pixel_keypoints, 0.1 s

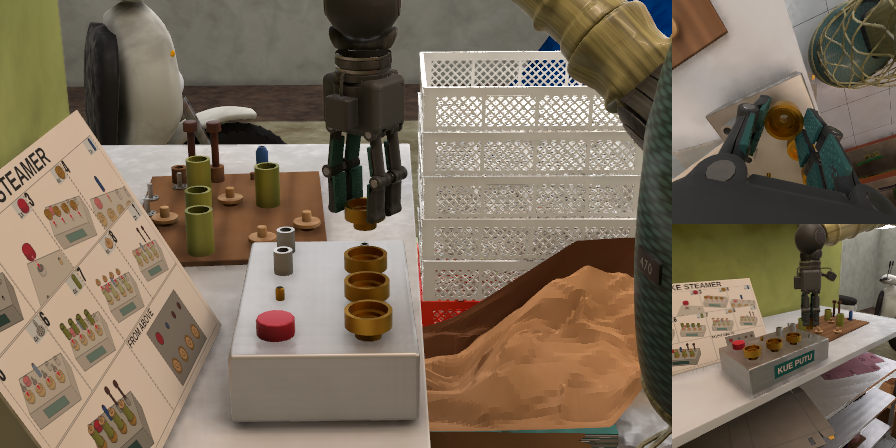R 33 -30 1306, 2 93 36, 75 22 -62, 45. Camera 581, -2 -94 -35

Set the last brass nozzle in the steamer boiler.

R526319502510459500546474504
